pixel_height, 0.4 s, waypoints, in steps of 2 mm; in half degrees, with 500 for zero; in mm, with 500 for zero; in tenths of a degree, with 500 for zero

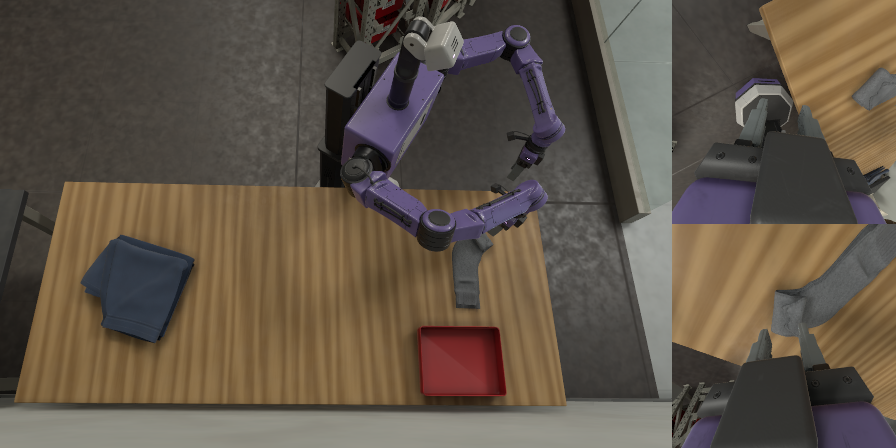R 585 1364 469, -12 98 -13, -64 -17 -75, 40. L 689 1395 687, -18 94 -29, -50 -34 -79, 45. Base. Camera 2274, 3 94 33, 100 -4 0

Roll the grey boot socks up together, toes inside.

R492226438497535503500 L513171440 B500500500
